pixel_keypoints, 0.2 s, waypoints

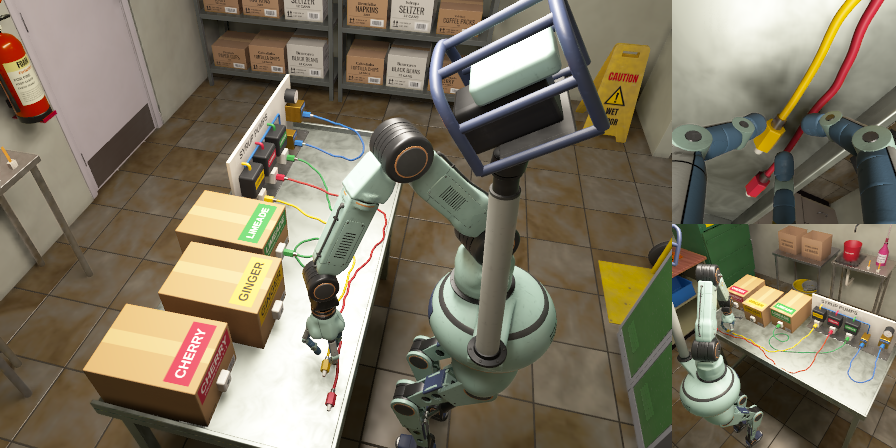R -20 326 1270, 6 79 61, 99 4 -15, 34, tips 0 -26 147, 22 13 146, -22 13 147. Base. Camera 1154, 0 -72 -69

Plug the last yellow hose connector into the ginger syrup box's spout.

R489645509482690508503692509t500501500i500500500m500500500 B500500500
